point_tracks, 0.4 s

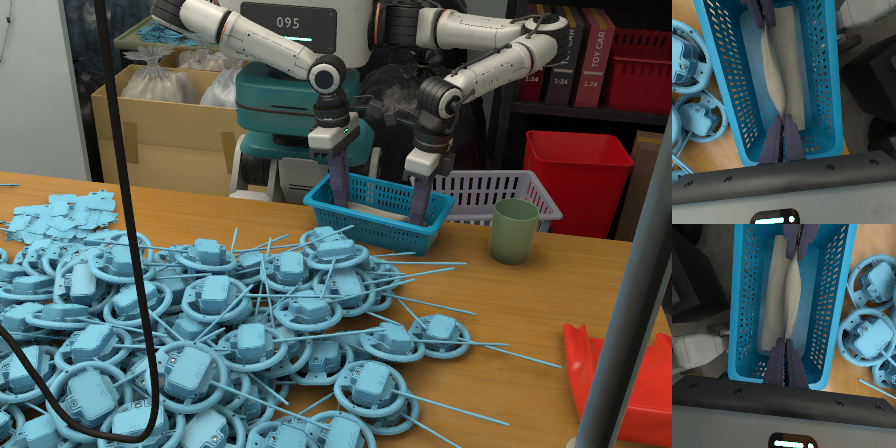R 13 -44 1428, 11 88 46, -43 46 -78, 3. L 154 -1 1381, -9 84 54, 42 -46 78, 4. Camera 749, 3 -86 -52
0: (335.1, 144.3, 1.373)
1: (344.2, 198.3, 1.437)
2: (339.3, 203.4, 1.419)
10: (425.5, 167.4, 1.316)
11: (417.5, 219.5, 1.391)
12: (413.2, 225.4, 1.372)

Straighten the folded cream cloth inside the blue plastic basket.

0: (331.4, 158.9, 1.374)
1: (340.6, 212.3, 1.437)
2: (335.8, 217.4, 1.420)
10: (422.6, 179.2, 1.317)
11: (414.7, 230.8, 1.391)
12: (410.4, 236.7, 1.372)
